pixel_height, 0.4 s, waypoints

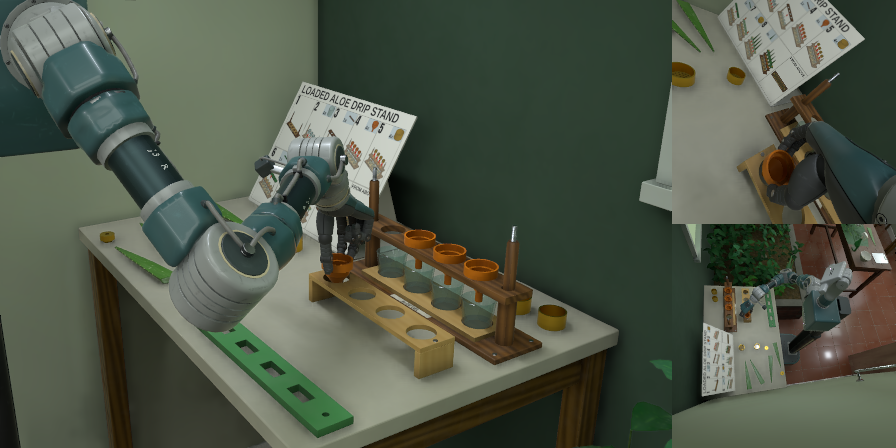R 8 512 1203, 0 100 -1, 44 1 90, 46, tips 15 14 125, 23 76 125, 6 75 125, -10 40 59, -21 40 53. Base. Camera 595, 0 35 94, 100 -1 0

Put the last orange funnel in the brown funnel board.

R341215155500500500485t501512499i499493499m500495499r500502497l500501498 B500500500
